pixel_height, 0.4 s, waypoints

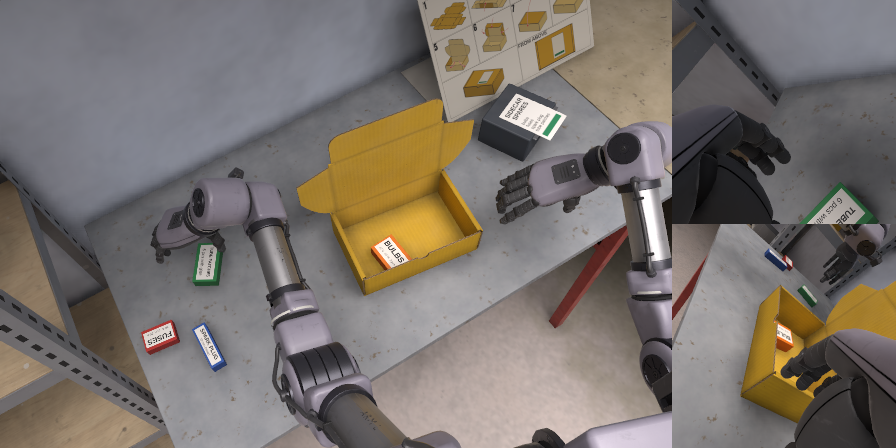R 285 909 536, -11 98 16, -99 -9 -10, 96, tips 15 -13 123, 26 106 124, 5 106 125, -16 106 122, -39 99 105. L -336 925 508, 0 100 0, 97 0 -23, 80, tips 15 1 125, 25 -94 126, 5 -94 125, -15 -95 121, -38 -94 107. Base. Camera 1028, -7 86 50, 100 8 0

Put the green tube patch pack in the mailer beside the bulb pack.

R535210119500500500500t500500500i500500500m500500500r500500500l499503498 L194240103499497500499t500499500i500501500m500501500r500500500l500501500 B500500500
